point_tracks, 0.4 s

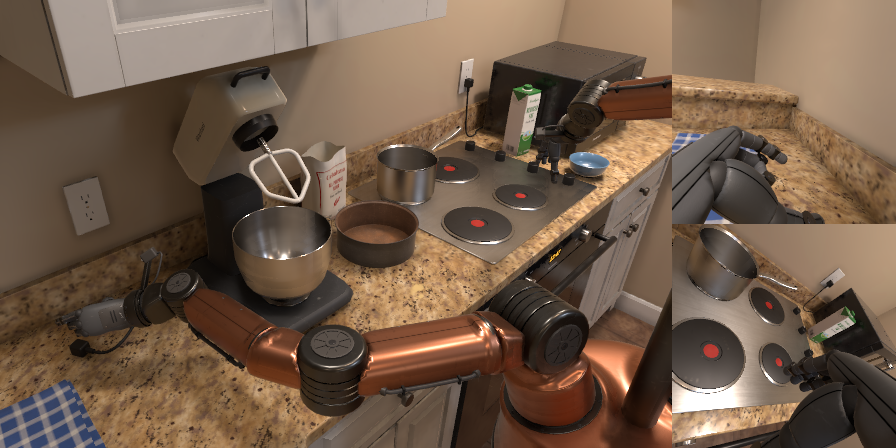R 476 -123 1187, 0 85 53, 2 -53 85, 81, tips 13 -10 103, 18 89 104, 3 90 105, -11 90 102. L -453 161 935, -71 14 69, 65 -24 72, 38, tips 12 -4 105, 13 -74 105, 5 -36 62, -9 -34 55. Camera 1670, 0 -85 -53
0: (558.1, 117.3, 1.124)
1: (553.7, 178.4, 1.144)
2: (539.4, 158.8, 1.230)
3: (0.013, -0.010, 0.103)
4: (0.018, 0.089, 0.104)
5: (0.003, 0.090, 0.105)
6: (-0.011, 0.090, 0.102)
10: (107.7, 311.7, 0.853)
11: (95.7, 307.7, 0.956)
12: (62.9, 319.5, 0.914)
13: (0.012, -0.004, 0.105)
14: (0.013, -0.074, 0.105)
15: (0.005, -0.036, 0.062)
16: (-0.009, -0.034, 0.055)

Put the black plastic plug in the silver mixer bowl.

0: (554.4, 132.8, 1.143)
1: (550.0, 192.6, 1.163)
2: (536.2, 172.4, 1.249)
10: (112.6, 328.1, 0.872)
11: (100.3, 322.4, 0.975)
12: (68.4, 334.6, 0.933)
13: (0.012, -0.004, 0.104)
15: (0.005, -0.037, 0.062)
